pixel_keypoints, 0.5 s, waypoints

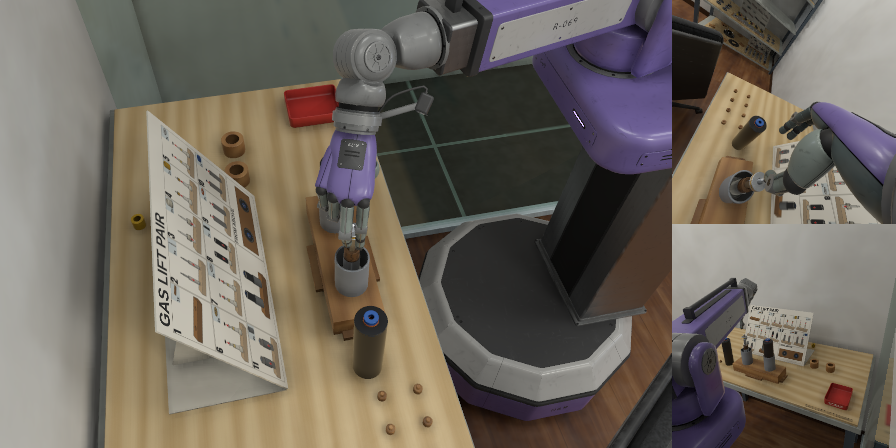R 31 -4 878, 0 63 78, -18 76 -62, 59, tips 15 11 121, 24 84 123, 6 85 123, -8 31 78, -18 32 70. Base. Camera 1709, -1 -61 -79

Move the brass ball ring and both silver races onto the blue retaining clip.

R517399552520453547511515546t500500500r500499499l500500501 B500500500
